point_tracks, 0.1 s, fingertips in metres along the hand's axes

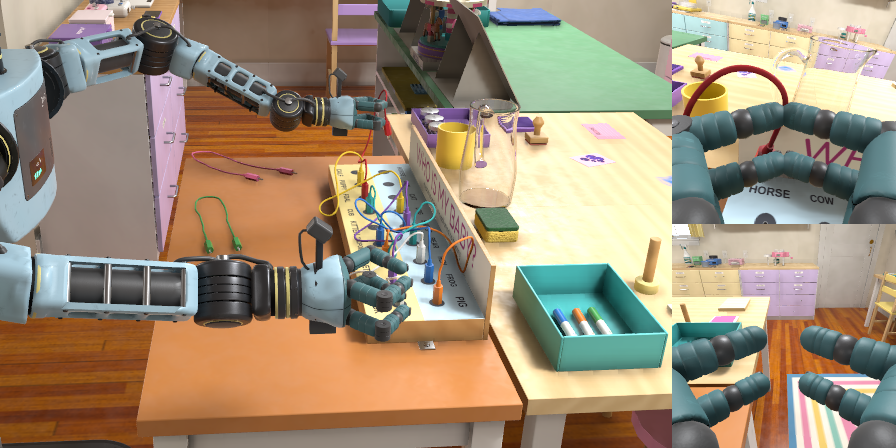R 92 75 959, 100 -2 9, 9 42 -90, 19, tips 19 -18 109, 19 18 109, -19 18 109, -19 -18 109. L 115 -234 1751, 99 0 17, 16 28 -95, 0, tips 19 5 109, 19 -6 109, -19 -5 106, -19 5 106. Base. Camera 696, 2 -91 -42
0: (310.7, 290.9, 0.948)
1: (411.5, 280.0, 0.977)
2: (417.5, 296.4, 0.942)
3 thumb: (0.019, -0.018, 0.109)
4 index: (0.019, 0.018, 0.109)
5 middle: (-0.019, 0.018, 0.109)
6 ring: (-0.019, -0.018, 0.109)
10: (333.5, 111.1, 1.731)
11: (390.7, 113.0, 1.741)
12: (388.5, 111.5, 1.760)
13 thumb: (0.019, 0.005, 0.109)
14 index: (0.019, -0.006, 0.109)
15 middle: (-0.019, -0.005, 0.106)
16 ring: (-0.019, 0.005, 0.106)
base: (0.000, 0.000, 0.000)

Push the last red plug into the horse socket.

0: (310.6, 290.9, 0.948)
1: (411.4, 280.0, 0.977)
2: (417.4, 296.3, 0.942)
3 thumb: (0.019, -0.018, 0.110)
4 index: (0.019, 0.017, 0.109)
6 ring: (-0.019, -0.019, 0.109)
10: (332.6, 132.6, 1.757)
11: (389.4, 133.8, 1.760)
12: (387.9, 130.9, 1.778)
13 thumb: (0.019, -0.004, 0.102)
14 index: (0.019, 0.006, 0.099)
15 middle: (-0.019, 0.002, 0.100)
16 ring: (-0.019, -0.003, 0.100)
